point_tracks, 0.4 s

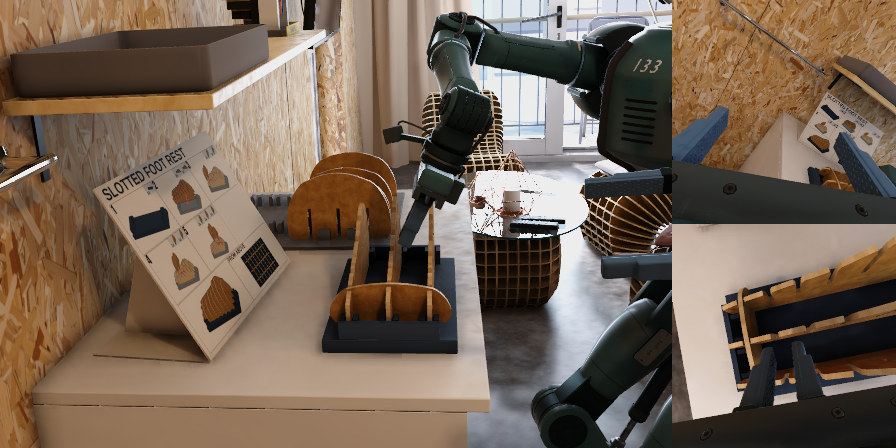R 109 18 1238, -37 87 33, 13 -31 94, 18. L 258 1 774, -98 7 20, 11 -62 77, 110. Base. Camera 546, -5 -95 -30
0: (438.8, 164.8, 1.199)
1: (405.7, 238.7, 1.220)
2: (406.8, 230.6, 1.257)
10: (739.5, 215.2, 0.751)
11: (595.2, 184.2, 0.825)
12: (615.3, 269.5, 0.724)
base: (0.000, 0.000, 0.000)

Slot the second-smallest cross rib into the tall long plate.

0: (431.4, 127.7, 1.281)
1: (401.6, 198.0, 1.303)
2: (402.8, 191.7, 1.339)
10: (739.3, 215.0, 0.751)
11: (595.0, 184.2, 0.825)
12: (615.2, 269.4, 0.724)
